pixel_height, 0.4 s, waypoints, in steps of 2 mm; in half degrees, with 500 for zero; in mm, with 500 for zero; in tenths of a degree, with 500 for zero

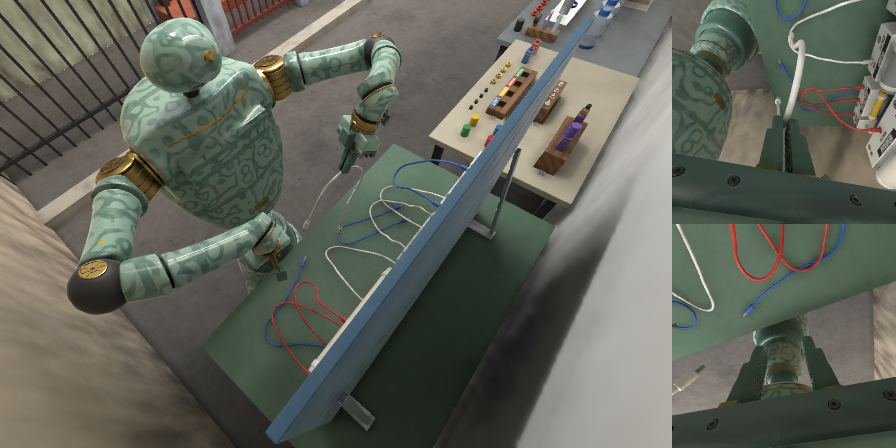R -222 790 361, -13 98 15, -74 1 -67, 40. L -14 635 549, -38 90 -22, 49 -1 -87, 5. Base. Camera 1859, -5 86 51, 100 6 0

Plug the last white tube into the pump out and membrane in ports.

R281248540518545511500 L344166612500500500495 B500500500
